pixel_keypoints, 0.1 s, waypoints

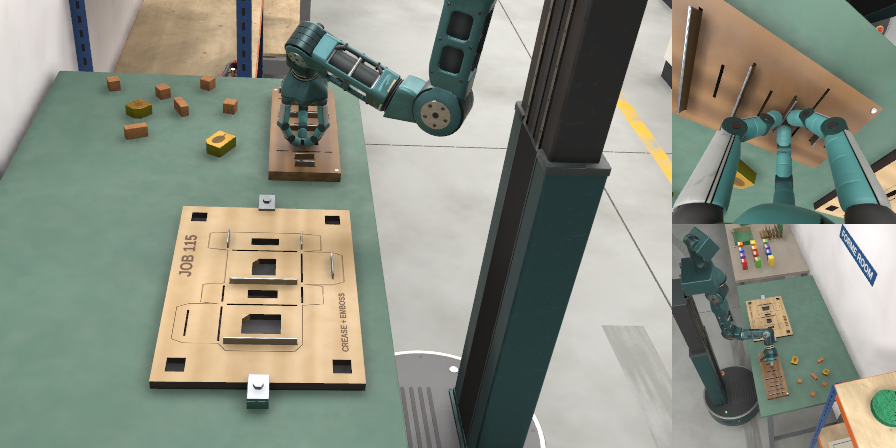R -68 -175 1613, -6 81 59, 4 59 -80, 9, tips 0 -12 153, 12 7 152, -11 6 152. Base. Camera 853, 6 -81 -59

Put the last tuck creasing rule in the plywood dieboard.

R468289500466366498466374502t500504500i496498500m503499500 B500500500
